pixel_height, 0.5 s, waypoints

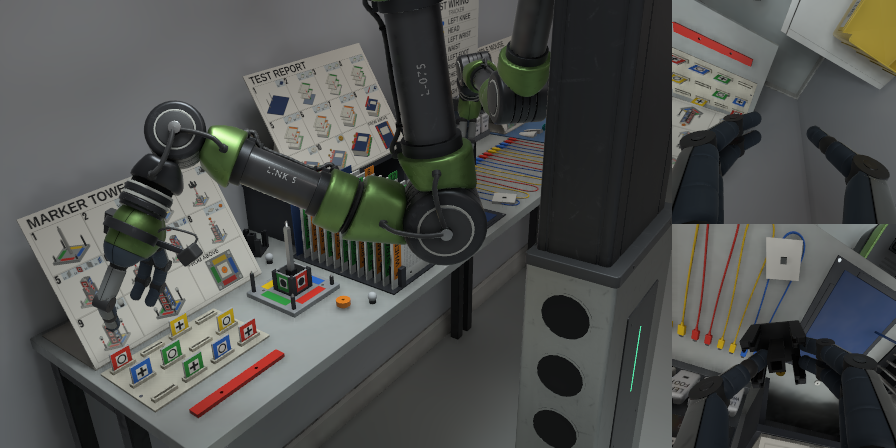R 298 586 1654, -8 100 0, -18 -2 -98, 29, tips 0 -23 144, 12 23 146, -12 23 146. L -300 452 745, -29 95 10, -34 0 -94, 50, tips 0 34 145, 12 -33 147, -12 -32 147. Base. Camera 715, -3 43 90, 100 6 0

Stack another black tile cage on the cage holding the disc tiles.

R420134219498465503485t500506499i500495499m500495499 L128305263500500500501t500499500i500500500m500500500 B500500500
